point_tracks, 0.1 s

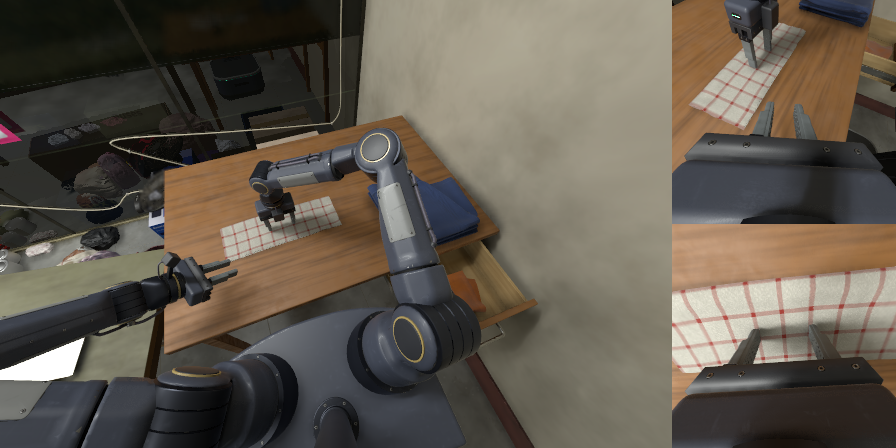R -185 -2 838, 0 54 84, 94 -30 19, 70. L -292 121 673, 61 -17 78, 68 62 -39, 28. Base. Head -17 57. Camera 1504, 0 -54 -84
0: (272.9, 200.7, 0.737)
1: (267.2, 226.4, 0.829)
2: (293.2, 218.5, 0.846)
10: (179.7, 283.2, 0.580)
11: (232.5, 273.6, 0.663)
12: (223.6, 261.4, 0.682)
base: (0.000, 0.000, 0.000)
head: (-0.300, 1.001)

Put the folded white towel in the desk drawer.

0: (273.3, 201.9, 0.741)
1: (267.6, 227.3, 0.833)
2: (293.5, 219.5, 0.851)
10: (179.7, 283.2, 0.580)
11: (232.5, 273.5, 0.663)
12: (223.5, 261.4, 0.682)
